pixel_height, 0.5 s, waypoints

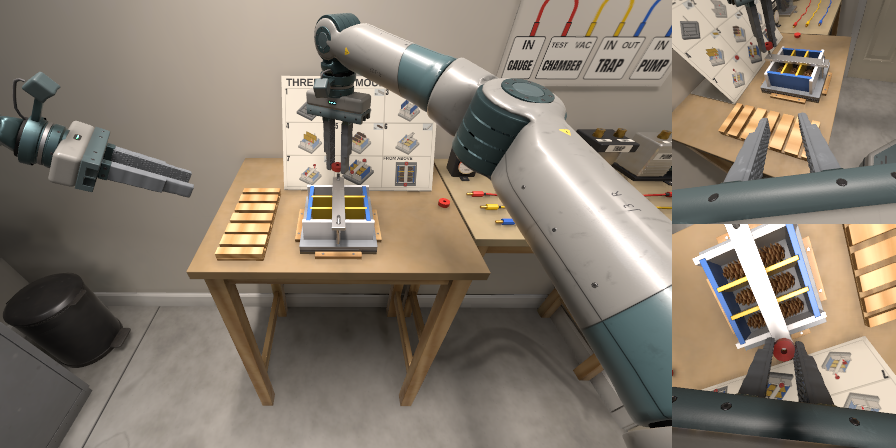R 5 337 613, 0 100 0, -87 0 49, 27. L -278 282 449, 74 57 35, 43 0 -90, 40. Base. Head 0 40. Camera 458, 0 65 76, 100 0 0

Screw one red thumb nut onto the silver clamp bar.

R337168111500500500490 L183181177 B500500500 E499500
